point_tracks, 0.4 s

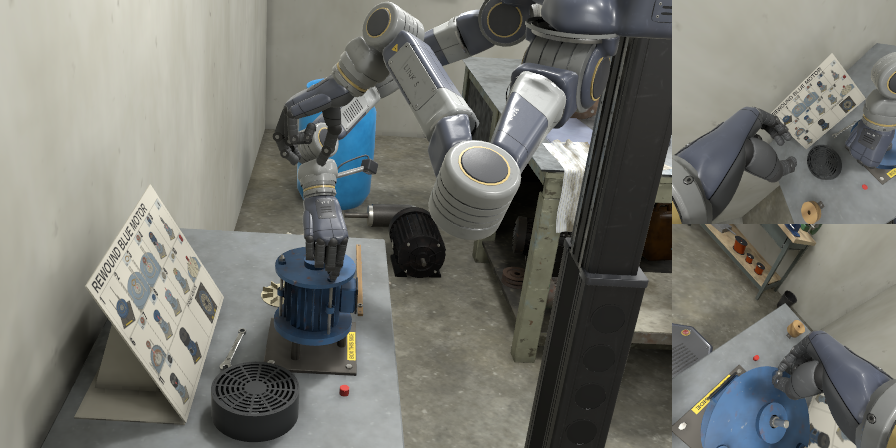R -8 87 1431, -5 90 43, 24 43 -87, 1, tips 18 35 124, 16 58 125, 6 44 74, -10 41 66, -22 40 59. L -43 -106 1216, -8 90 42, 98 15 -14, 26, tips 15 -27 124, 24 -67 125, 7 -67 125, -10 -40 66, -21 -39 59. Base. Camera 898, 5 -90 -43
0: (333.9, 210.8, 1.380)
1: (329.2, 267.5, 1.440)
2: (331.9, 272.9, 1.423)
3: (0.018, 0.035, 0.124)
4: (0.016, 0.058, 0.125)
5: (0.006, 0.044, 0.074)
6: (-0.010, 0.041, 0.066)
7: (-0.022, 0.040, 0.059)
10: (312.4, 79.3, 1.165)
11: (321.8, 156.7, 1.213)
12: (293.2, 152.8, 1.219)
13: (0.015, -0.027, 0.124)
14: (0.024, -0.067, 0.125)
15: (0.007, -0.067, 0.125)
16: (-0.010, -0.040, 0.066)
17: (-0.021, -0.039, 0.059)
base: (0.000, 0.000, 0.000)

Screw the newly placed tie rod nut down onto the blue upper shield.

0: (333.9, 210.8, 1.380)
1: (329.1, 267.1, 1.442)
2: (332.2, 273.4, 1.421)
3: (0.007, 0.035, 0.125)
4: (0.025, 0.060, 0.125)
5: (0.006, 0.044, 0.073)
10: (312.5, 79.2, 1.165)
11: (322.1, 156.7, 1.213)
12: (293.2, 152.7, 1.219)
